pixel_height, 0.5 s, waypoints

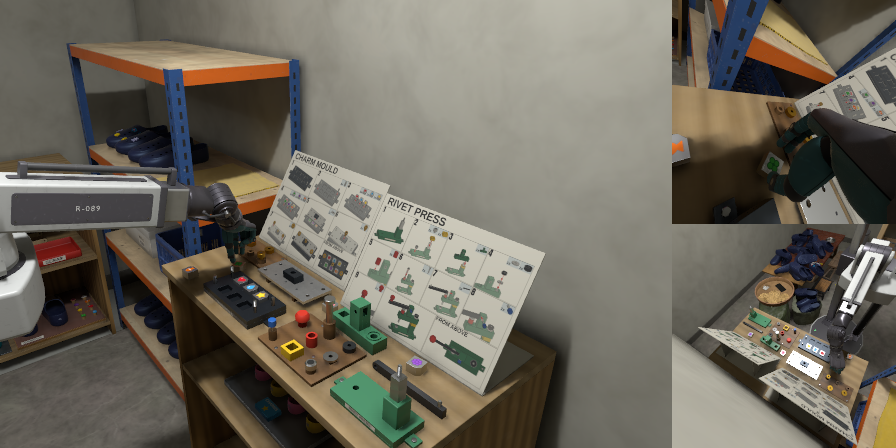R -270 651 1259, 0 100 -1, 16 0 99, 36, tips 15 21 122, 23 73 123, 6 73 123, -8 32 78, -18 32 70. Base. Camera 704, 0 40 91, 100 -1 0

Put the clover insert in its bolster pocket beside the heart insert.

R236262026500500500506t500497500i500504500m500503500r500500500l500500500 B500500500
